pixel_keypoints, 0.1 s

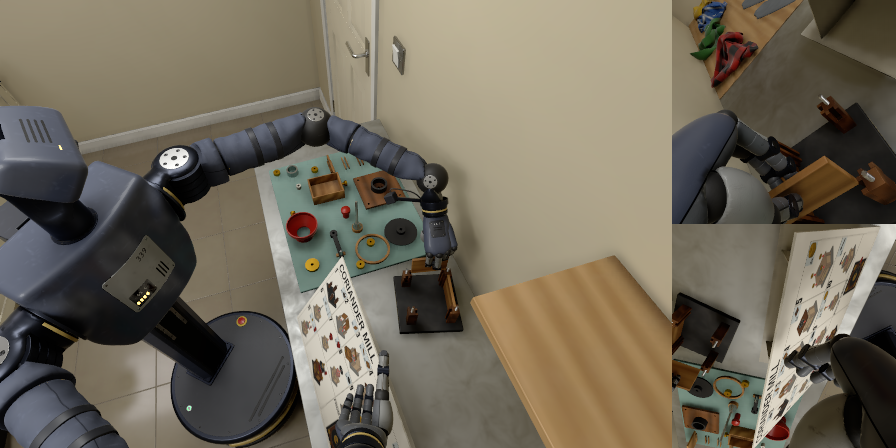R 71 249 609, 19 -65 73, -3 74 67, 96, tips 15 -12 123, 21 106 124, 4 106 125, -13 107 122, -28 104 102. L 244 94 970, 14 59 80, -6 -80 60, 2, tips 15 -38 124, 23 -55 125, 6 -55 125, -10 -43 56, -22 -41 51. Base. Camera 1019, -7 -57 -82

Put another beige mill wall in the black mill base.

R534847500t500500500r500500500 L596513502591549499592556504t502481492i498511495m500510495r500500500l501501501 B500500500
